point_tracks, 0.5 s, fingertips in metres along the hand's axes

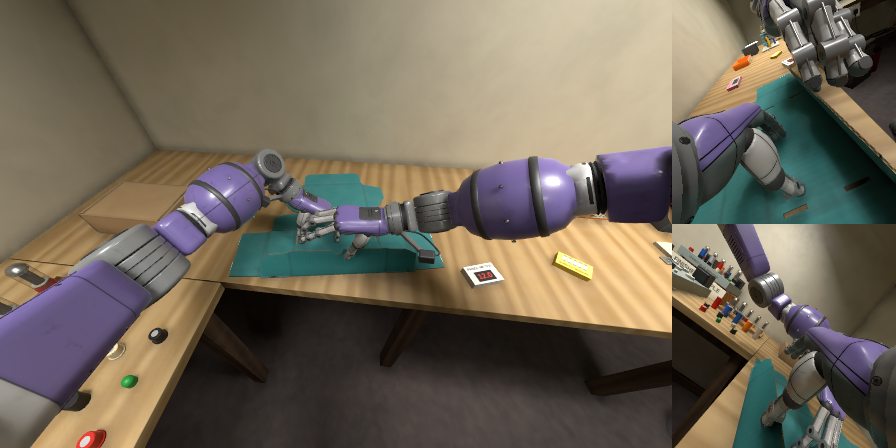R -16 47 483, -57 52 63, -82 -41 -40, 96, tips 16 -7 125, 21 106 124, 4 106 125, -13 107 122. L -44 37 601, 5 82 57, -100 7 -3, 75, tips 17 -1 124, 21 -91 126, 5 -90 125, -12 -93 122. Base. Head 0 46. Camera 476, 0 -69 -72
0: (363.7, 214.6, 0.407)
1: (348.8, 254.6, 0.506)
2: (303.9, 234.5, 0.460)
3 thumb: (0.016, -0.007, 0.125)
4 index: (0.021, 0.106, 0.124)
5 middle: (0.004, 0.106, 0.125)
6 ring: (-0.013, 0.107, 0.122)
10: (314.3, 197.3, 0.532)
11: (301.0, 238.3, 0.600)
12: (336.4, 235.6, 0.602)
13 thumb: (0.017, -0.001, 0.124)
14 index: (0.021, -0.091, 0.126)
15 middle: (0.005, -0.090, 0.125)
16 ring: (-0.012, -0.093, 0.122)
base: (0.000, 0.000, 0.000)
head: (-0.001, 0.804)

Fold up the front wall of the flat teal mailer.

0: (357.5, 212.2, 0.422)
1: (347.9, 249.3, 0.526)
2: (302.9, 234.4, 0.480)
3 thumb: (0.010, -0.010, 0.123)
5 middle: (0.004, 0.106, 0.126)
10: (313.7, 201.4, 0.541)
11: (301.1, 241.7, 0.607)
12: (335.5, 239.0, 0.609)
13 thumb: (0.015, -0.003, 0.125)
15 middle: (0.004, -0.091, 0.126)
16 ring: (-0.012, -0.092, 0.122)
head: (0.000, 0.804)
